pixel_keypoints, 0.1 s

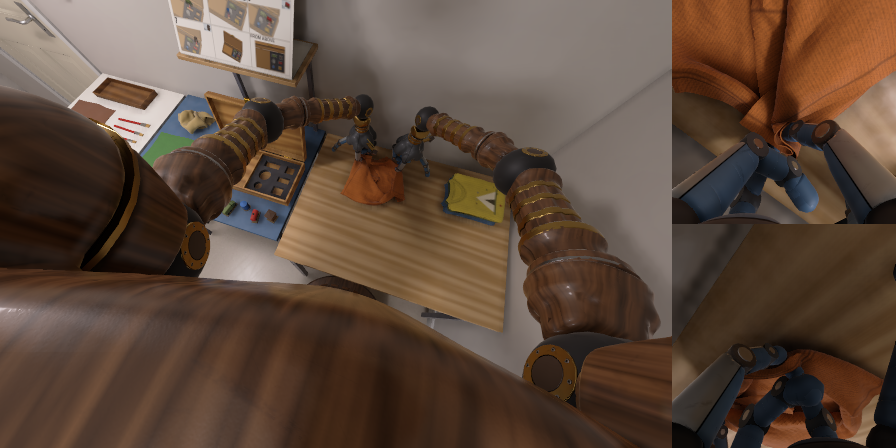R 297 -275 1068, -11 37 92, -32 87 -39, 0, tips 0 -9 178, 140 0 161, -1 11 178, 26 0 113. L 121 -326 1091, 8 39 92, -32 88 -34, 2, tips 0 8 177, -26 0 114, 1 -14 180, -138 0 162. Base. Head 18 69. Camera 933, 0 -36 -93

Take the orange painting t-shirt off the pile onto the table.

R571389506561411505560416505t500505497i500500500m501495497r500500501 L524373505523401506523399503t500493496i500500500m499511495r498500499 B500500500 E500500
